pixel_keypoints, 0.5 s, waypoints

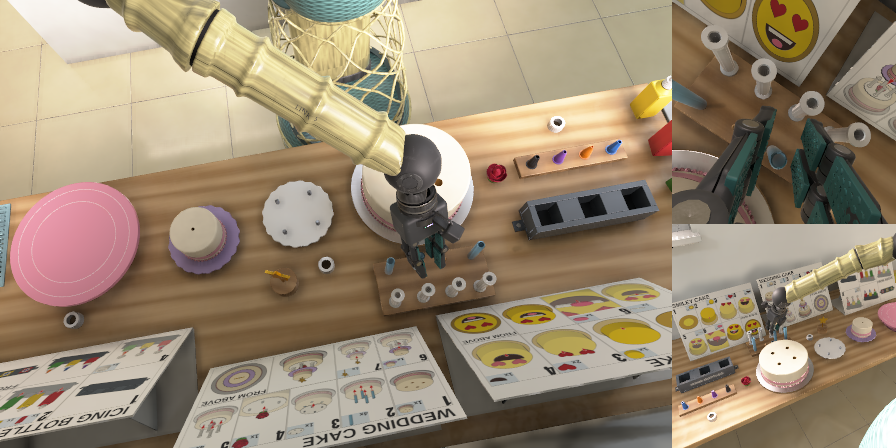R 166 63 814, 24 66 71, -89 45 -12, 27. Base. Camera 915, -6 -33 -94

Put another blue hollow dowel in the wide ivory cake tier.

R583480483594543483584551487 B500500500
